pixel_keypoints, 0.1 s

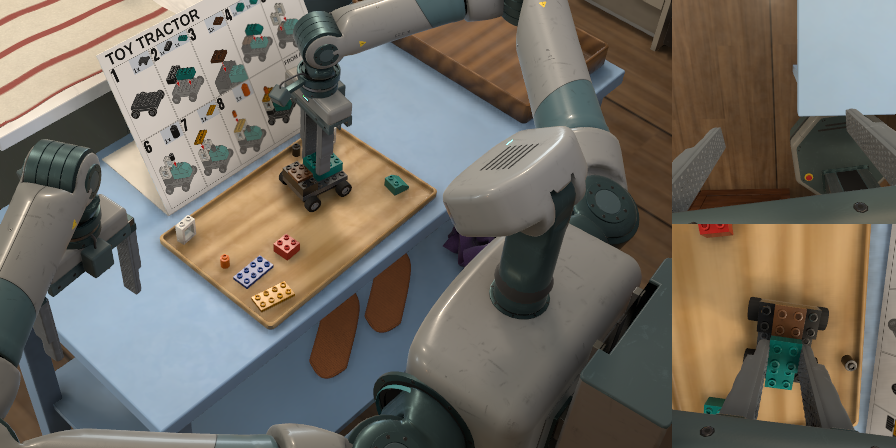R -34 -111 1834, -4 67 74, -58 -62 53, 30. L -315 119 1379, -3 67 74, 61 -57 55, 128. Camera 1358, 3 -67 -74

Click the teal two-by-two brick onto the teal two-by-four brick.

R481331504486419506473398503 L245545500
